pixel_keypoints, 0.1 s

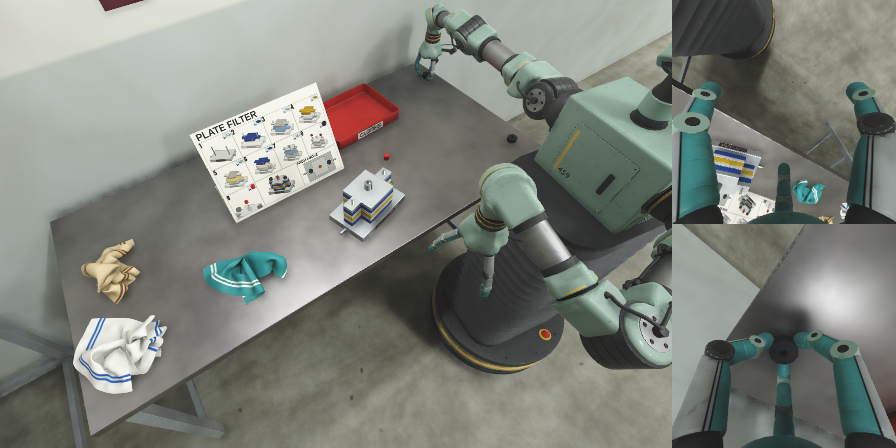R 394 -652 1516, 5 57 82, -73 58 -36, 27, tips 0 -22 146, 19 10 146, -18 10 146. L 302 77 784, 5 57 82, 17 80 -57, 142, tips 0 82 147, 71 -41 147, -71 -41 147. Base. Camera 913, -5 -57 -82

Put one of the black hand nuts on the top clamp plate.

R593236500591274498586278502t500515494i480490489m520488489 L647505500 B500500500
